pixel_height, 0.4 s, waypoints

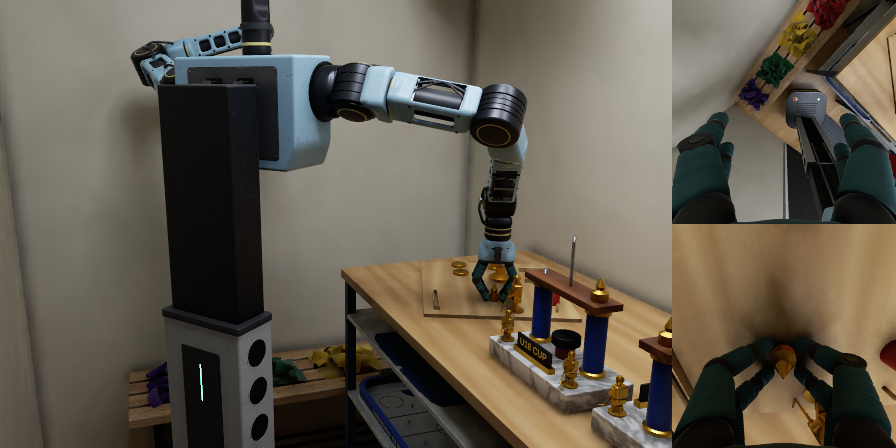R 367 509 1409, 0 100 0, 98 0 -20, 22, tips 18 -19 131, 19 19 131, -19 19 131, -19 -19 131. L -202 115 1785, 0 100 0, 85 0 -53, 112, tips 19 66 131, 19 -66 131, -19 -66 131, -19 66 131. Base. Camera 534, 0 23 97, 100 1 0

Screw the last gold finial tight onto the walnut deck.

R493292026500500500483t500509500i500490500m500492500r500508500 L263113420 B500500500
